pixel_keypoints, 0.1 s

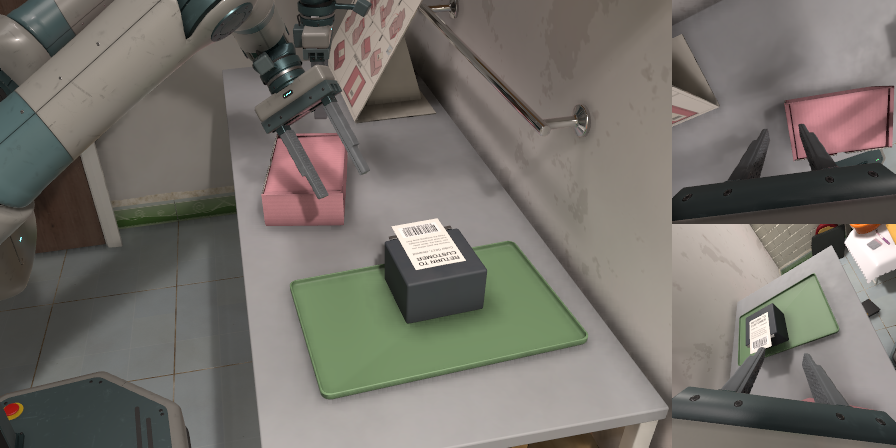R 7 -71 1038, 48 88 -3, -80 45 40, 69. L -28 -233 1306, 3 82 57, -6 58 -82, 54. Base. Camera 1412, -4 -82 -57

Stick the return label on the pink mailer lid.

R509325503554414476521444504 L490227510492324513493306505 B500500500
